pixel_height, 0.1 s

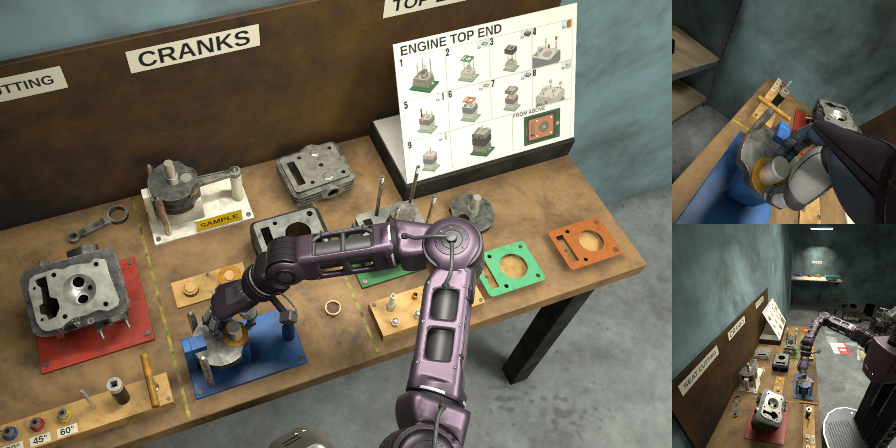R -137 1096 510, -2 100 -3, -98 -2 -19, 39, tips 13 13 104, 20 64 105, 5 65 105, -9 34 51, -18 33 47. Base. Camera 1210, 3 83 56, 100 -4 0

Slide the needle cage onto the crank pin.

R232326114500500500499t500500500i500500500m500500500r500498502l501500502 B500500500
